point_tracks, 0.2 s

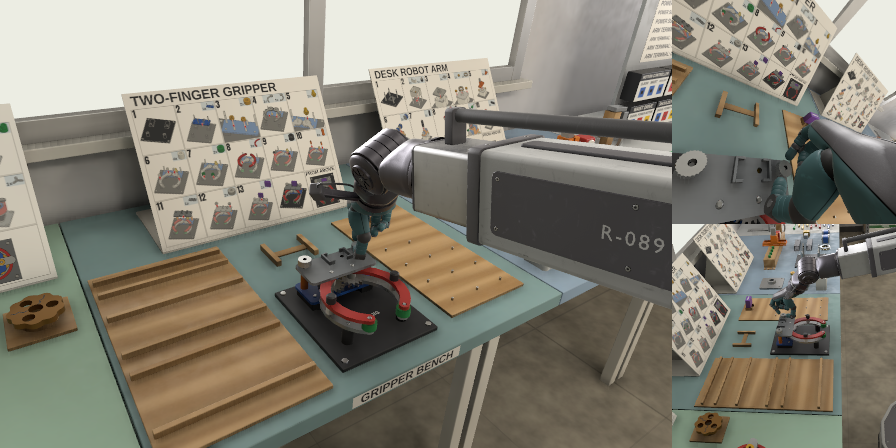R 37 42 856, -4 88 47, -3 -47 88, 11, tips 18 27 104, 17 69 105, 6 35 83, -8 30 74, -18 31 66. Base. Camera 510, 5 -88 -48
0: (361.0, 182.7, 0.799)
1: (357.4, 252.5, 0.842)
2: (356.2, 243.2, 0.869)
3: (0.018, 0.027, 0.104)
4: (0.017, 0.069, 0.105)
5: (0.006, 0.035, 0.083)
6: (-0.008, 0.030, 0.074)
7: (-0.018, 0.031, 0.066)
base: (0.000, 0.000, 0.000)

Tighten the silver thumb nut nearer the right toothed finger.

0: (363.3, 181.8, 0.800)
1: (362.0, 251.2, 0.844)
2: (353.7, 242.4, 0.869)
3: (0.017, 0.026, 0.104)
5: (0.006, 0.036, 0.086)
6: (-0.009, 0.030, 0.076)
7: (-0.018, 0.032, 0.068)
